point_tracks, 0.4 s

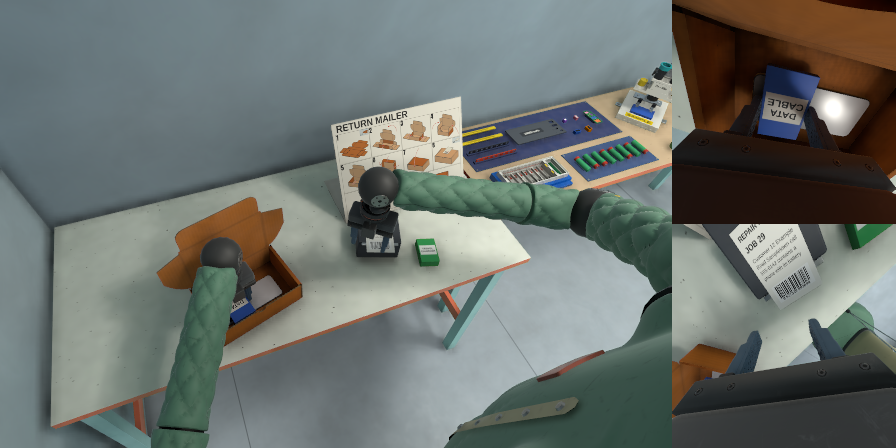R 84 48 1076, -4 62 79, 95 28 -17, 67. L -256 201 1076, -4 62 78, 80 -45 40, 59. Base. Camera 1007, 4 -62 -78
0: (372.9, 212.0, 0.981)
1: (351.7, 237.1, 1.083)
2: (384.2, 246.8, 1.068)
10: (227.5, 277.2, 0.982)
11: (248.6, 293.6, 1.092)
12: (221.1, 309.8, 1.061)
base: (0.000, 0.000, 0.000)

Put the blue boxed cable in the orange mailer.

0: (376.6, 210.8, 0.983)
1: (355.1, 236.4, 1.085)
2: (387.8, 245.4, 1.070)
10: (227.7, 277.4, 0.984)
11: (248.4, 293.9, 1.093)
12: (221.6, 310.0, 1.062)
